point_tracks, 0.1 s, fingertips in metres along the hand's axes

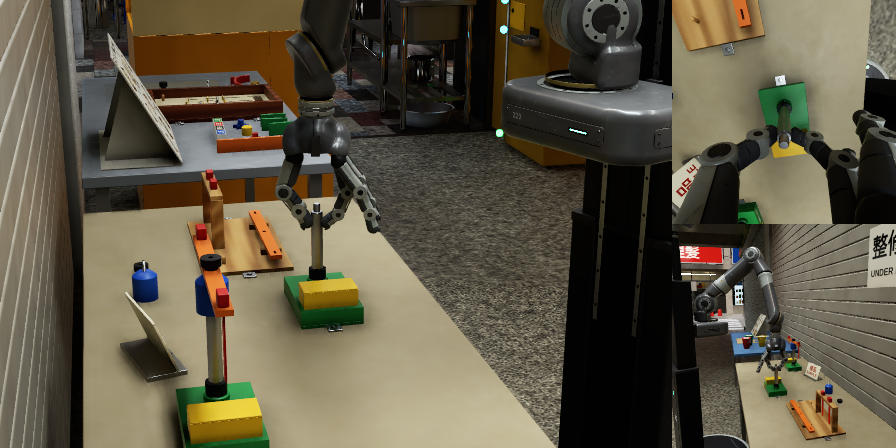R -32 -13 1865, 0 95 30, 100 0 -1, 11, tips 0 -18 175, 30 98 175, 0 16 177, -30 95 176. Base. Camera 714, -1 -95 -31
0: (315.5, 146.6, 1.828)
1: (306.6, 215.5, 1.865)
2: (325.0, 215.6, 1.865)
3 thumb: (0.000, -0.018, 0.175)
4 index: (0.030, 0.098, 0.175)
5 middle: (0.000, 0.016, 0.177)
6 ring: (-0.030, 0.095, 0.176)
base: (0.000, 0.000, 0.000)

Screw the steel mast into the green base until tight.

0: (315.5, 145.4, 1.833)
1: (310.0, 214.1, 1.870)
2: (321.7, 214.4, 1.868)
3 thumb: (0.000, 0.009, 0.162)
4 index: (0.030, 0.098, 0.176)
5 middle: (0.000, -0.021, 0.155)
